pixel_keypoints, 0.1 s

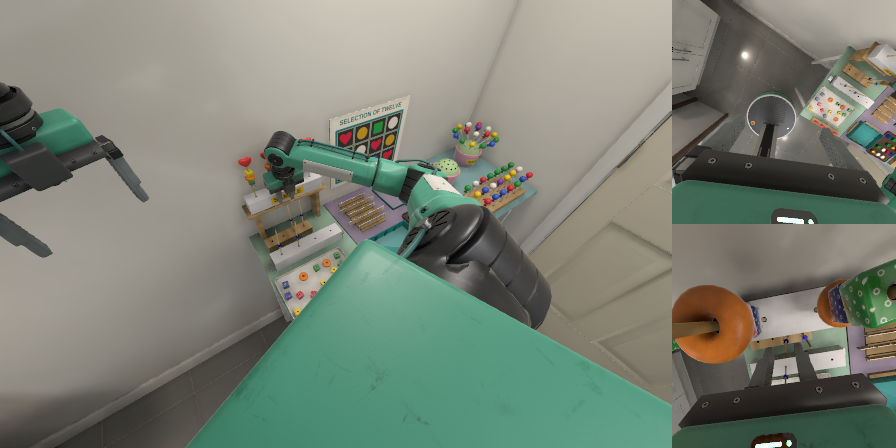R -166 -88 837, -11 51 85, 85 -40 35, 30. L -323 -9 337, 0 66 75, 59 -60 53, 110. Camera 775, 0 -66 -75

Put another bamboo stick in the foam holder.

R448426513443466511457458511 L170363502
